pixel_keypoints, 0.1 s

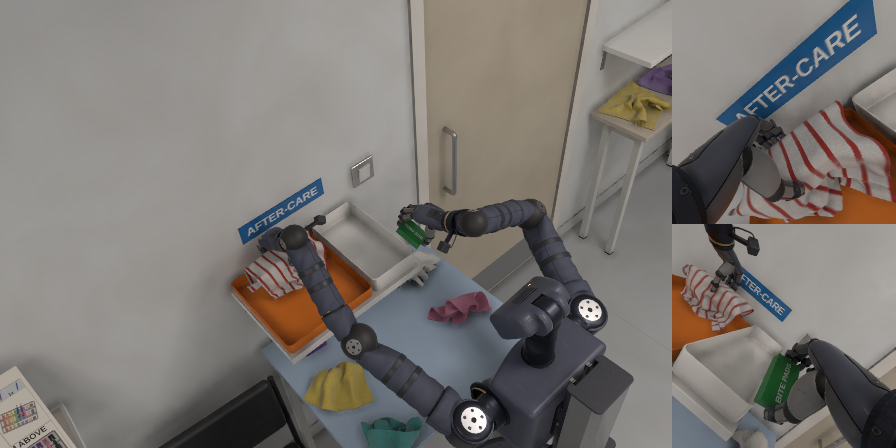R 221 24 1775, -25 44 87, -74 -66 12, 74, tips 16 3 125, 21 91 126, 4 92 126, -12 92 122, -27 89 109. L -158 85 1807, 3 61 80, 64 60 -48, 68, tips 17 -3 124, 21 -87 125, 4 -86 125, -13 -86 122, -28 -82 109. Base. Camera 1763, -13 -69 -71

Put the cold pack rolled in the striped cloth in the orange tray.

R591483500586525500565498499t501527498i499483500m500494500r501495500l500501499 L442506498453555500438532496t501458493i500521498m500512498r500505499l500500500 B500500500
